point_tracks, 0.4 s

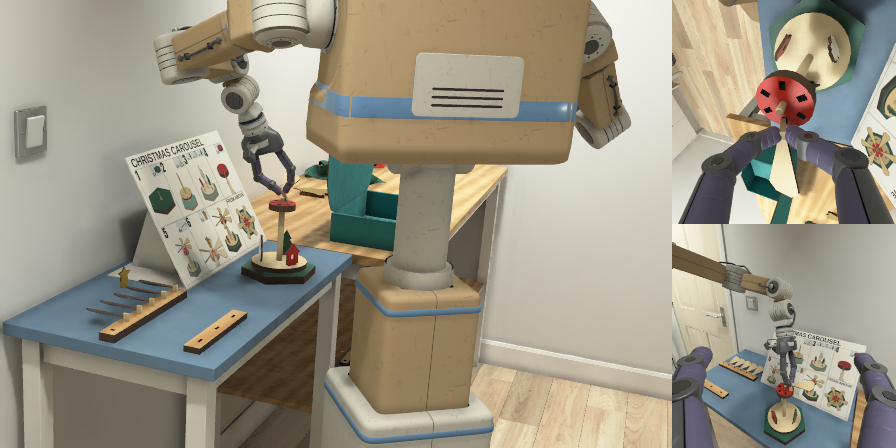R 159 -316 1993, -98 5 -18, -19 -25 95, 126, tips 0 -74 146, 0 74 147. L -121 -80 2035, 34 82 45, -92 18 36, 1, tips 0 8 146, 0 -9 146. Base. Camera 1467, 7 -96 -27
0: (461.2, 76.1, 2.015)
1: (417.4, 81.0, 1.924)
2: (399.8, 74.0, 2.063)
3: (0.000, -0.074, 0.146)
4: (0.000, 0.074, 0.147)
10: (259.9, 140.3, 1.980)
11: (276.1, 188.1, 2.038)
12: (284.5, 186.2, 2.031)
13: (0.000, 0.008, 0.146)
14: (0.000, -0.009, 0.146)
base: (0.000, 0.000, 0.000)

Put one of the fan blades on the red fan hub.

0: (460.9, 76.1, 2.014)
1: (417.1, 81.0, 1.923)
2: (399.5, 73.9, 2.062)
10: (266.5, 138.4, 1.985)
11: (276.2, 188.6, 2.038)
12: (284.5, 187.7, 2.032)
13: (0.000, -0.003, 0.141)
14: (0.000, 0.007, 0.138)
